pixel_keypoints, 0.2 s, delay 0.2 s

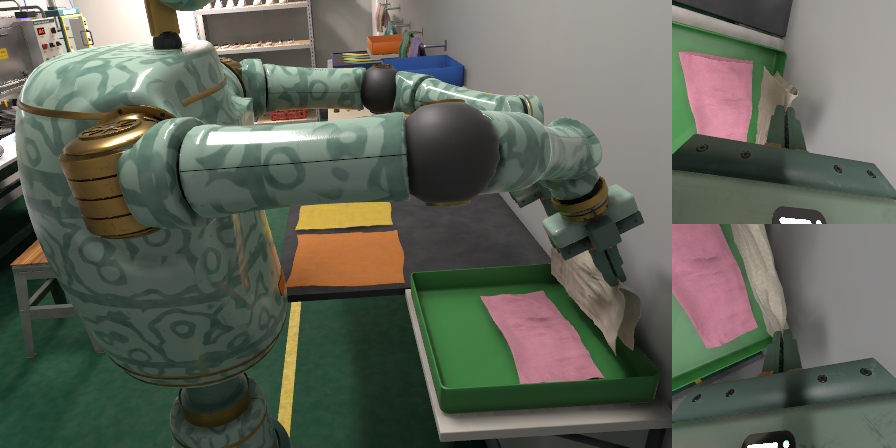R 397 72 757, 51 78 36, 86 -47 -20, 2. L 394 -4 923, 51 78 36, 86 -47 -20, 2. Base. Camera 583, -7 -91 -42

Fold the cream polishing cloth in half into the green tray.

R735517523764611519776602520 L690446519725519516716526515 B500500500
